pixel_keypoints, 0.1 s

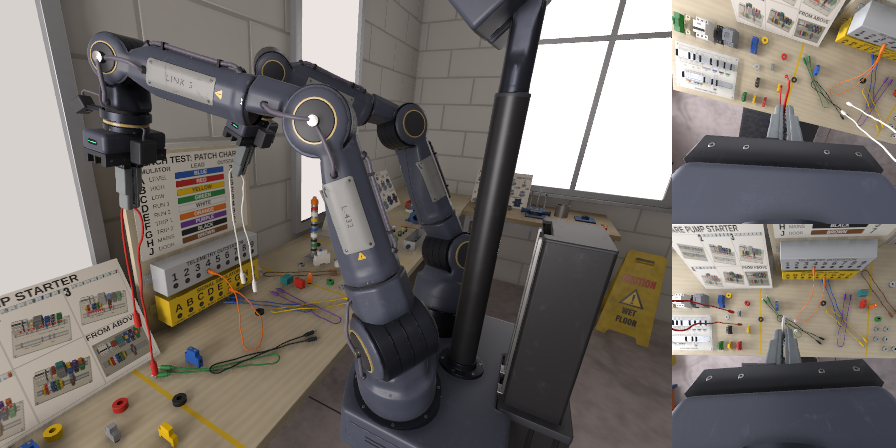R -214 -121 728, -42 79 45, 43 -27 86, 3. L -358 -40 571, -20 91 37, 35 -28 89, 3. Base. Camera 679, 4 -95 -32

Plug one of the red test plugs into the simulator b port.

R419342500400418504405417496 L292360500299462496289466504 B500500500
